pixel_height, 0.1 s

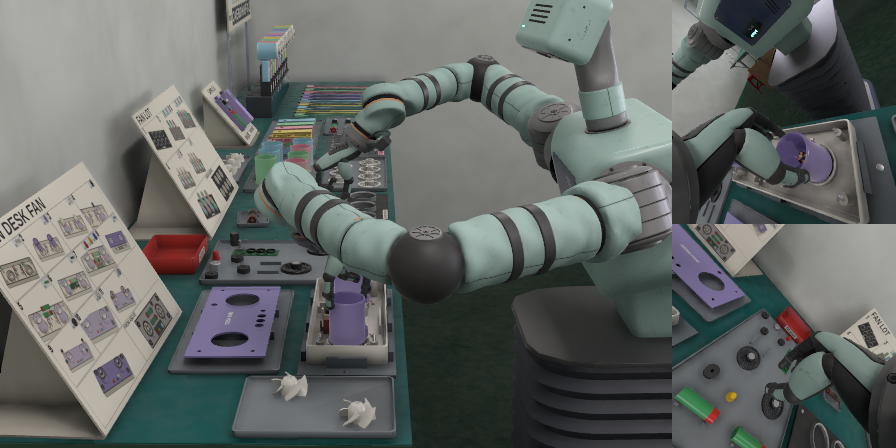R -15 487 1752, 0 100 0, -100 0 4, 15, tips 13 20 104, 13 59 105, 5 37 62. L 11 528 1358, 0 100 0, -79 0 -61, 35, tips 13 -6 105, 13 -70 105, 5 -38 52. Base. Camera 618, 0 29 96, 100 1 0

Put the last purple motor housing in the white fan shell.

R331200132500500500501t500500500i500500500m500500499 L347299085500502500484t501488500i501512499m500500500 B500500500
